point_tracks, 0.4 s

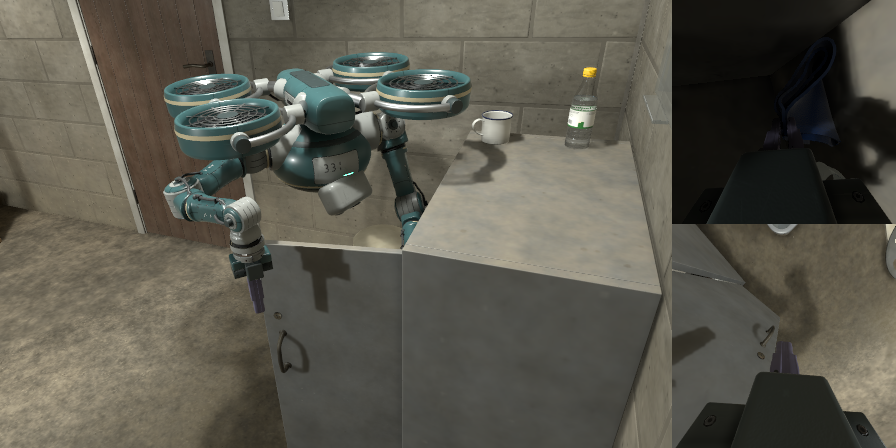R -168 180 1068, 7 87 49, -93 23 -29, 0. L 361 253 1190, 71 67 -23, -35 61 71, 8. Camera 1435, -7 -87 -49
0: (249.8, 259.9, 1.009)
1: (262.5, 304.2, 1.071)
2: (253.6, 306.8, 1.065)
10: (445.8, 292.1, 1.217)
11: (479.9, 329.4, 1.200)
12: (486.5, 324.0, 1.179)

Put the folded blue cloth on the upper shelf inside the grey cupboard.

0: (249.7, 259.9, 1.010)
1: (262.5, 304.2, 1.071)
2: (253.6, 306.8, 1.066)
10: (434.4, 293.6, 1.243)
11: (468.0, 329.8, 1.224)
12: (473.3, 325.3, 1.207)
